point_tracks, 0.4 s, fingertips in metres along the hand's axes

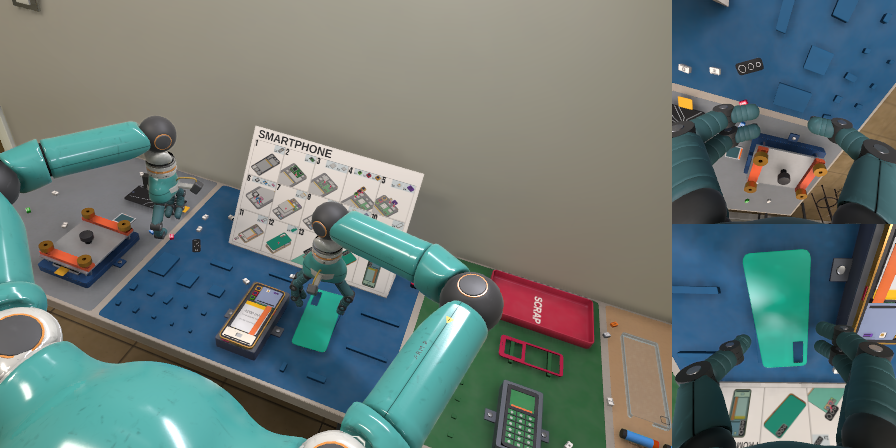R -34 170 1074, -10 75 65, -95 -26 15, 72, tips 0 -46 145, 12 43 147, -12 43 147. L -380 5 1132, -11 78 62, -8 61 -79, 47, tips 0 33 130, 12 -32 131, -12 -32 131. Base. Camera 881, 9 -76 -65
0: (324.4, 263.0, 0.995)
1: (339.7, 307.9, 1.067)
2: (299.3, 295.8, 1.080)
3 thumb: (0.000, -0.046, 0.145)
4 index: (0.012, 0.043, 0.147)
5 middle: (-0.012, 0.043, 0.147)
10: (162.3, 181.2, 1.058)
11: (162.5, 234.4, 1.106)
12: (172.6, 216.1, 1.159)
13 thumb: (0.000, 0.033, 0.130)
14 index: (0.012, -0.032, 0.131)
15 middle: (-0.012, -0.032, 0.131)
base: (0.000, 0.000, 0.000)

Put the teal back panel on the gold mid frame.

0: (323.9, 266.6, 0.998)
1: (339.5, 311.0, 1.070)
2: (298.6, 299.0, 1.083)
3 thumb: (0.000, -0.046, 0.146)
4 index: (0.012, 0.044, 0.147)
5 middle: (-0.012, 0.044, 0.147)
10: (162.2, 181.3, 1.058)
11: (162.4, 234.5, 1.106)
12: (172.6, 216.1, 1.159)
